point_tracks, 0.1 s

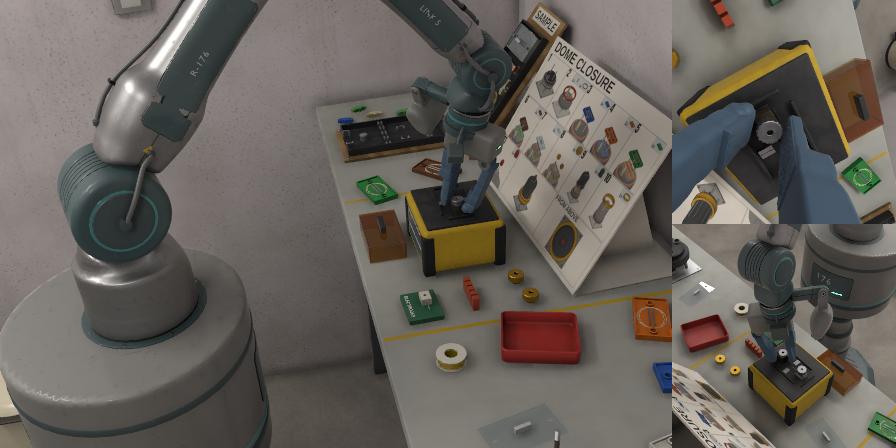R 191 -45 1326, -8 77 63, -81 -42 41, 27. Camera 806, -10 -84 -53
0: (463.0, 134.6, 1.250)
1: (462.6, 201.4, 1.316)
2: (438.1, 190.0, 1.336)

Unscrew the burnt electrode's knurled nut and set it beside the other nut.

0: (459.5, 136.5, 1.247)
1: (460.2, 202.9, 1.313)
2: (446.0, 186.1, 1.345)
